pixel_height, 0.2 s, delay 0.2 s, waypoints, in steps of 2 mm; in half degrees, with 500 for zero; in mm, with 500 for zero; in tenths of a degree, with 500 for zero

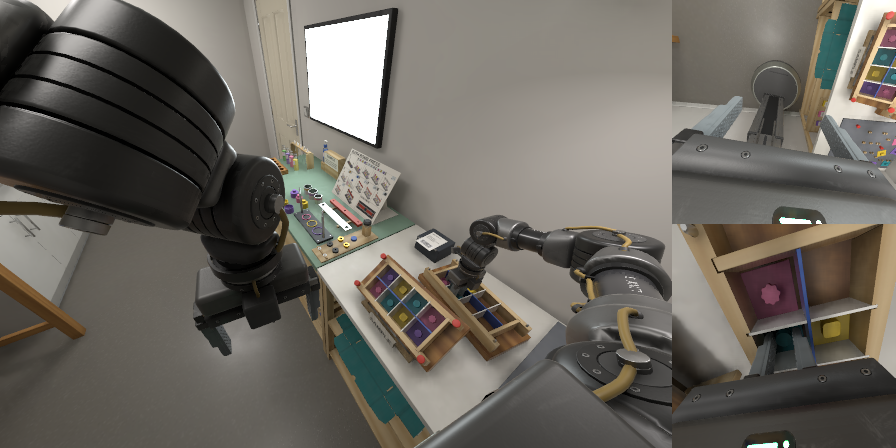R 427 678 485, 0 100 -1, 94 0 33, 24. L -90 303 164, 0 100 0, 91 0 40, 110. Base. Camera 1587, 0 60 80, 100 0 0

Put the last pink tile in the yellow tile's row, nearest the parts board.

R465286480500499500500 L270325642 B500500500
